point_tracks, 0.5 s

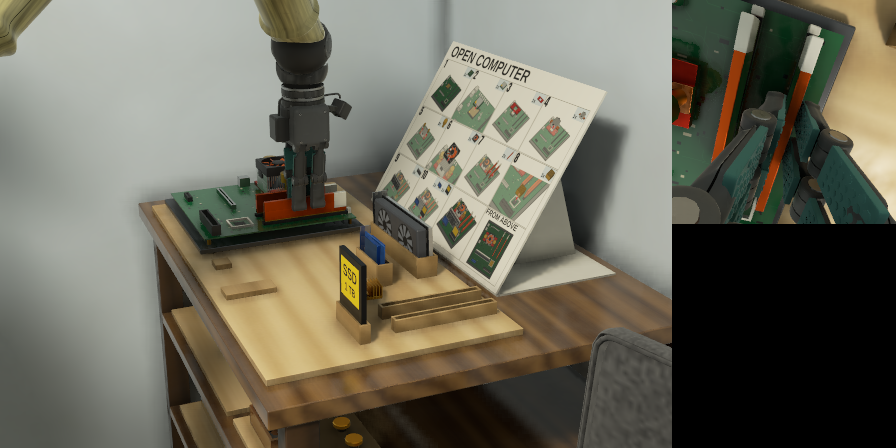R -46 -43 1484, 2 93 36, 37 32 -87, 11. Camera 544, -1 -94 -35
0: (302.6, 118.3, 1.441)
1: (301.2, 191.7, 1.497)
2: (308.2, 197.8, 1.470)

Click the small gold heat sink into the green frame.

0: (303.3, 104.5, 1.427)
1: (299.5, 177.2, 1.492)
2: (311.4, 187.2, 1.447)
